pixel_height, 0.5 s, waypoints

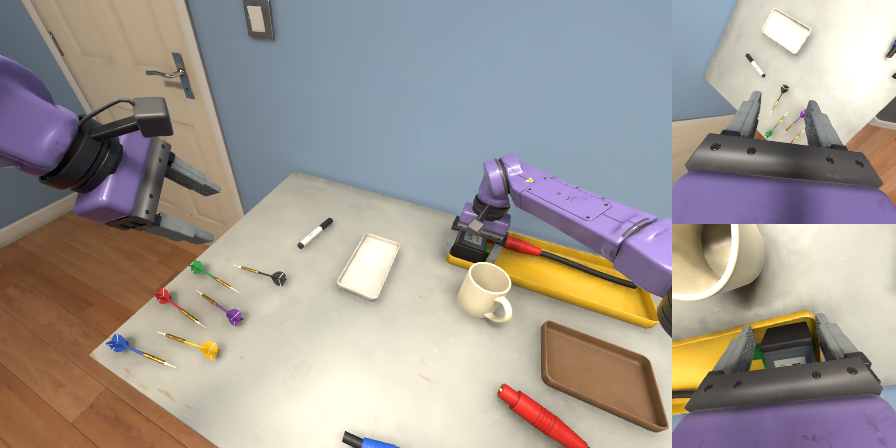R 321 518 467, -5 99 -9, -87 0 49, 82. L -175 242 292, 42 81 40, 3 43 -90, 60. Base. Camera 562, 0 67 74, 100 0 0

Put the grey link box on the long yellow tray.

R477236105513508492500 L202211320 B500500500
